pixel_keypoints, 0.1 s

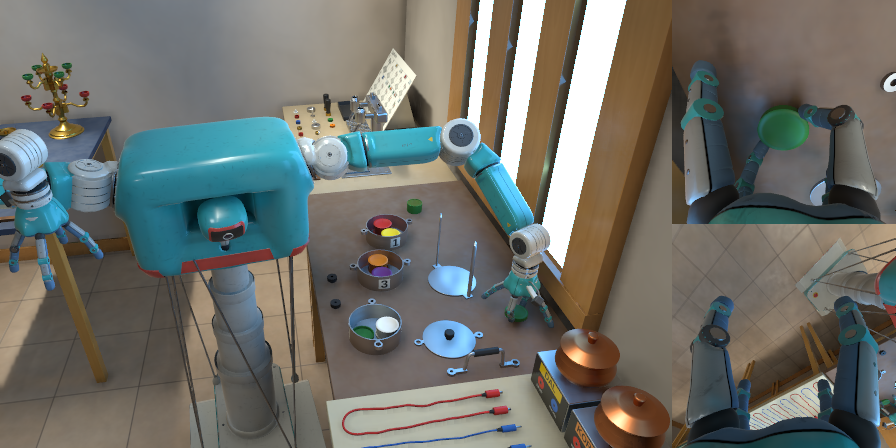R -515 67 1034, 3 84 54, 97 -15 18, 126, tips 0 -73 123, 72 0 123, 0 72 123, -72 0 123. L 454 220 1409, 3 84 54, -63 43 -65, 50, tips 0 30 123, 86 0 116, 0 -34 123, -88 0 115. Base. Camera 1761, -3 -84 -54

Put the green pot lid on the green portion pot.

R201469500 L680559477669627481678610475t500486496i496500503m500521494r506500504 B500500500
